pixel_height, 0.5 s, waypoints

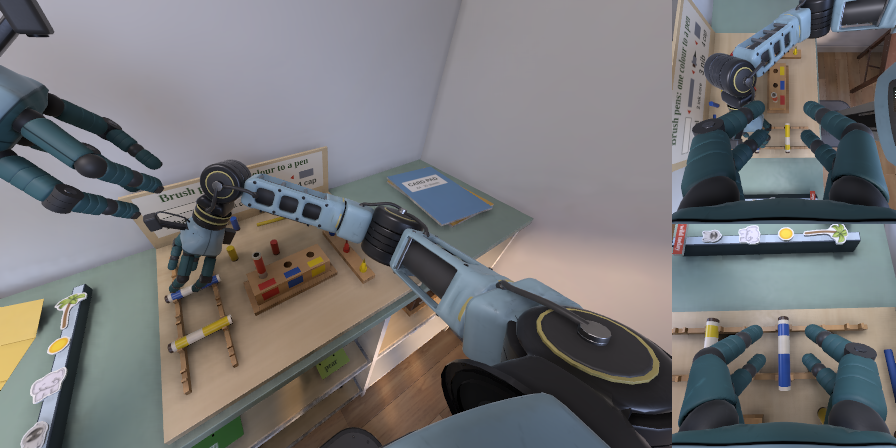R -302 384 276, -52 79 -32, -51 1 86, 43, tips 19 -30 131, 19 30 131, -19 29 131, -19 -29 131. L -217 133 216, 49 82 29, 51 0 -86, 39, tips 19 28 131, 19 -28 131, -19 -28 131, -19 28 131. Base. Camera 469, 0 67 75, 100 0 0

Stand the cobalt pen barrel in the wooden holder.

R186278071500499500489t500505500i500494500m500495500r500505500 L135181336500500500500t500500500i500500500m500500500r500500500 B500500500
